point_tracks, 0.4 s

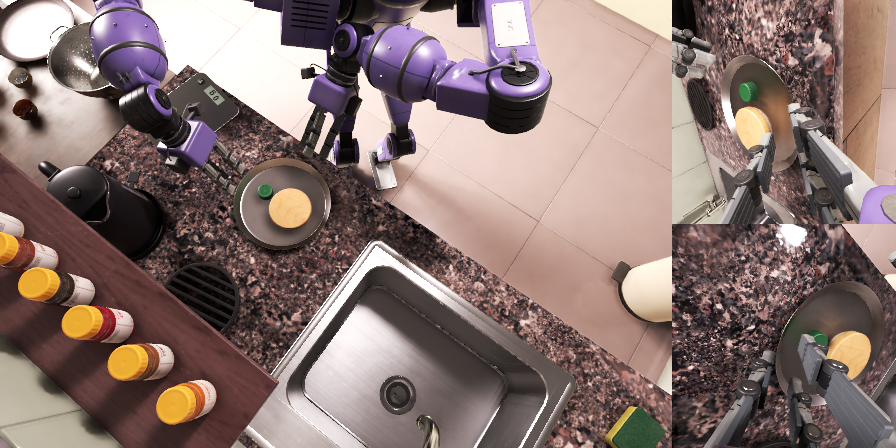R -250 -110 980, 37 40 84, 86 19 -47, 23. L -53 -181 996, -36 74 56, 37 -44 82, 23. Camera 1888, 0 -29 -96
0: (191.3, 146.0, 0.880)
1: (218.7, 173.8, 0.990)
2: (232.6, 176.3, 0.970)
10: (330.6, 98.5, 0.929)
11: (315.9, 142.6, 1.014)
12: (308.2, 148.0, 0.979)

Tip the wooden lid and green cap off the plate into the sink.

0: (191.9, 146.2, 0.883)
1: (219.6, 174.1, 0.993)
2: (233.3, 176.6, 0.972)
10: (331.0, 100.0, 0.934)
11: (315.5, 143.9, 1.018)
12: (308.2, 149.3, 0.982)
